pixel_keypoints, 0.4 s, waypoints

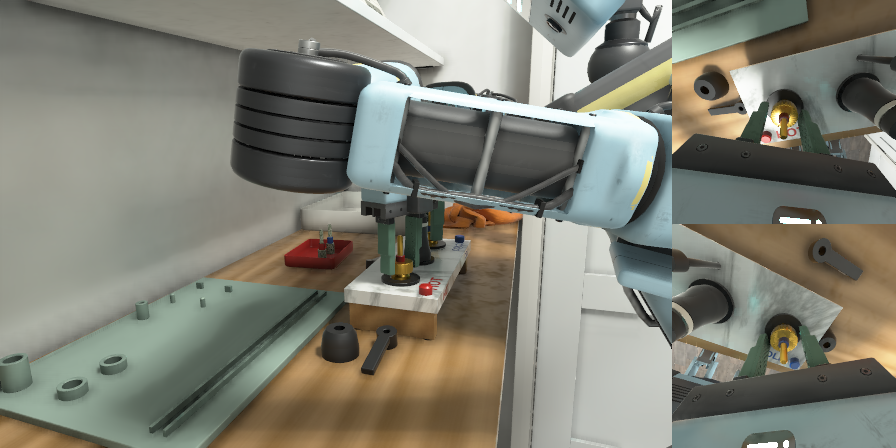R 172 12 852, 4 98 21, -25 -20 95, 42. L 92 54 669, 2 98 20, 75 -15 64, 42. Base. Camera 287, -3 -98 -21

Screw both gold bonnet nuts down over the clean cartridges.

R593411500605510524580507478 L563431499561548504565562496 B500500500
